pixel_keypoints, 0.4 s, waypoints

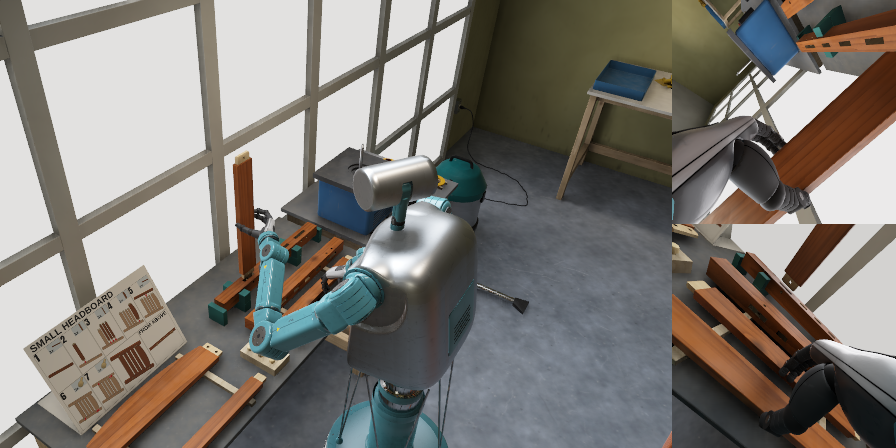R -4 246 2058, -5 81 59, -84 -35 41, 57, tips 15 11 124, 21 83 126, 4 83 125. L -294 -13 1916, -84 -36 41, -54 47 -69, 64, tips 15 -7 125, 21 -86 125, 4 -86 125. Base. Camera 1474, 6 -81 -59

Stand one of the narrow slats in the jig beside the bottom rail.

R500573510505617511490605508t500500500i500500500m500500501 L441519506405506508418492503t501461492i499525496m500514497 B500500500
